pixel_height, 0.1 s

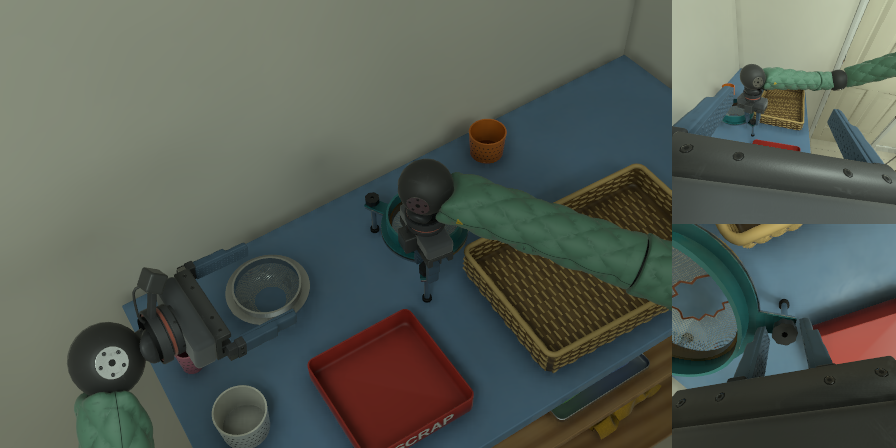R 50 1187 872, 0 100 -1, 37 -1 -93, 36. L -172 848 608, 83 13 55, 54 8 -84, 110. Camera 1288, -7 77 64, 100 9 0

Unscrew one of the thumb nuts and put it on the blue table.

R425265100500558500500 L261284439500500500500
